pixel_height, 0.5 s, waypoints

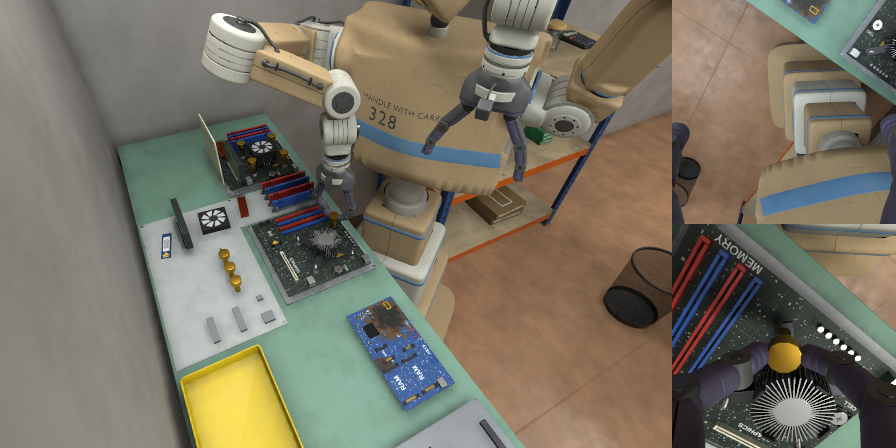R 15 652 683, -1 100 -1, 90 0 -44, 18, tips 0 -17 145, 0 17 145. L 232 367 518, 0 100 0, -89 0 45, 126, tips 0 75 146, 0 -74 147. Base. Camera 719, 2 71 71, 100 -3 0

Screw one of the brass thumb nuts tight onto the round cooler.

R333214066500575500485t500519491i500473488 L472159352500500500500 B500500500
